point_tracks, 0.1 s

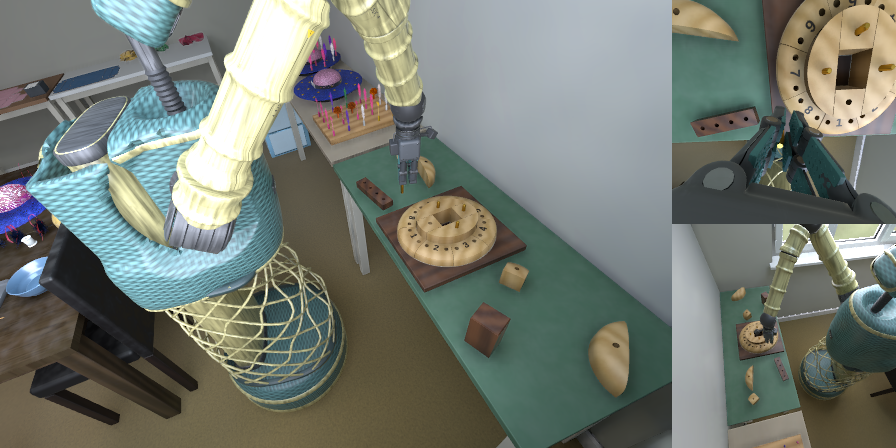R 214 -141 981, 15 68 71, 1 72 -69, 8. Base. Camera 803, -15 -69 -71
0: (406.7, 141.4, 0.895)
1: (405.6, 173.0, 0.991)
2: (407.2, 179.0, 0.971)
base: (0.000, 0.000, 0.000)

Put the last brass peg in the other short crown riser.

0: (420.2, 149.3, 0.859)
1: (418.4, 182.5, 0.951)
2: (419.7, 186.9, 0.937)
